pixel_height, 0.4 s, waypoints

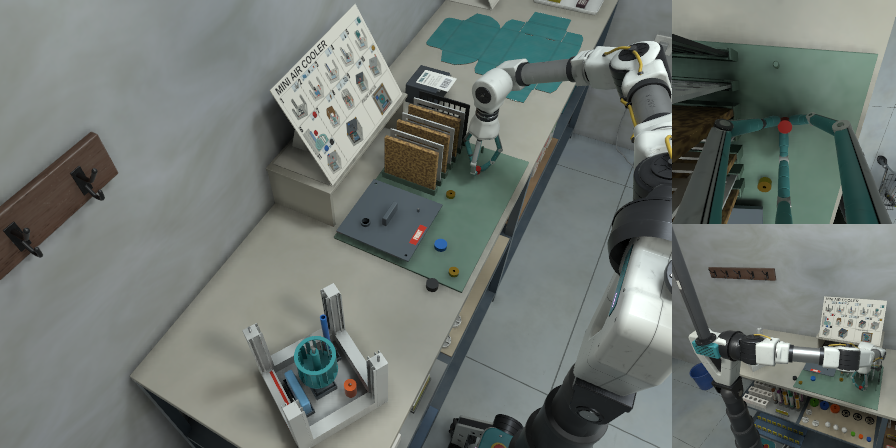R 336 1194 1156, 0 100 0, 55 0 -84, 16, tips 0 -13 199, 13 8 199, -14 8 199. Base. Camera 1217, -5 78 63, 100 7 0

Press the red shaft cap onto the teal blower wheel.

R479151094500500500485t500509497i487492495m513493495 B500500500
